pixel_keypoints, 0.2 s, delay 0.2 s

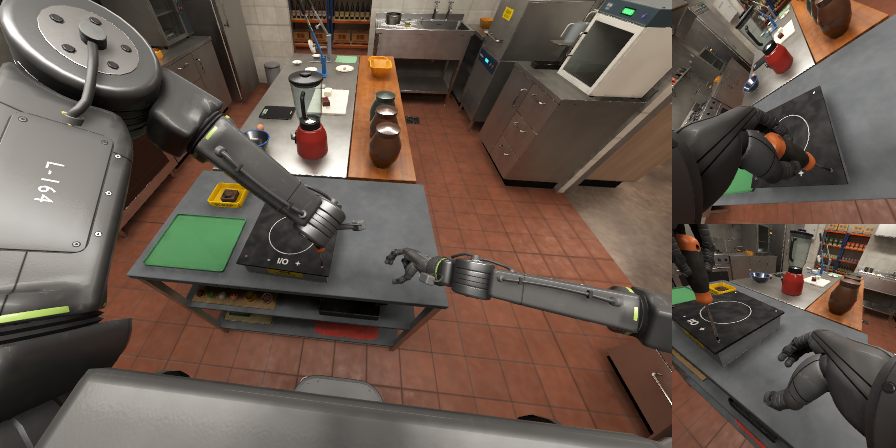R 153 126 601, -52 57 64, -11 -78 61, 44, tips 13 11 105, 20 68 105, 6 68 105, -8 34 55, -18 33 50. L -43 31 572, 0 63 78, 28 75 -60, 25, tips 13 -20 104, 20 -57 106, 5 -58 106, -9 -36 47, -18 -35 43. Base. Head 6 52. Camera 722, 0 -62 -78

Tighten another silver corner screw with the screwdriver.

R590535500559585500553553500t500500500i500500500r500500499l500500500 L477470497477524508484512488t502481494i499509498m500510497r500500500l500500500 B500500500
